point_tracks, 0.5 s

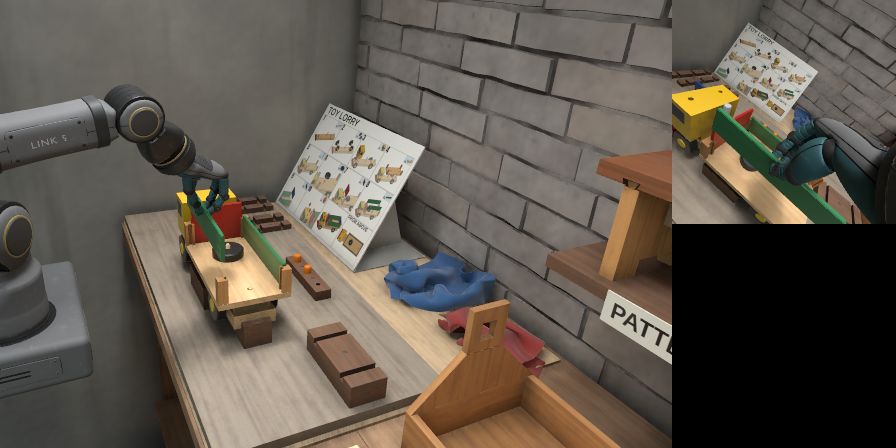R -214 -27 904, -17 78 60, 85 -20 49, 2, tips 12 31 105, 20 46 105, 5 45 106. Camera 576, 6 -91 -41
0: (205.4, 142.6, 0.831)
1: (197.0, 207.8, 0.898)
2: (209.8, 205.3, 0.909)
3: (0.012, 0.031, 0.105)
4: (0.020, 0.046, 0.105)
5: (0.005, 0.045, 0.106)

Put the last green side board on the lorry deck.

0: (204.8, 155.1, 0.835)
1: (197.0, 219.1, 0.902)
2: (208.8, 216.8, 0.912)
3: (0.013, 0.041, 0.101)
4: (0.019, 0.042, 0.104)
5: (0.005, 0.040, 0.103)
